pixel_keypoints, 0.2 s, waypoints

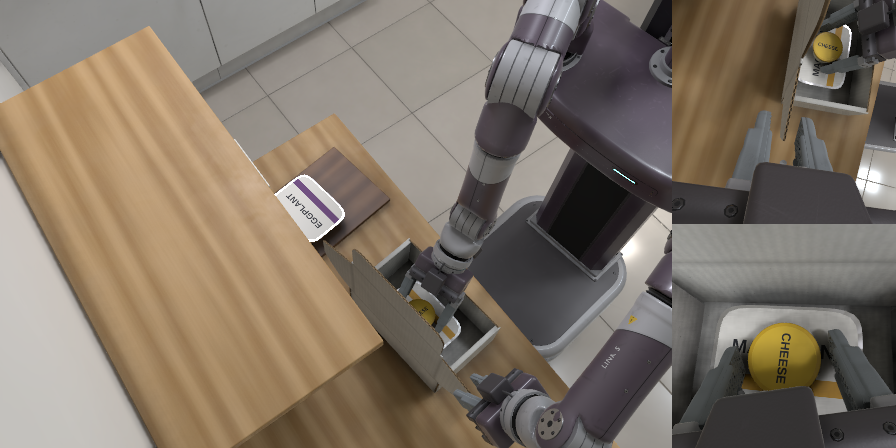R 154 167 1180, -34 80 49, -80 -52 30, 76. L 199 245 931, -30 2 95, 76 -60 25, 24. Base. Camera 1194, -5 -44 -90

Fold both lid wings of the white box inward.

R616536473609636474565591474 L681780500 B500500500
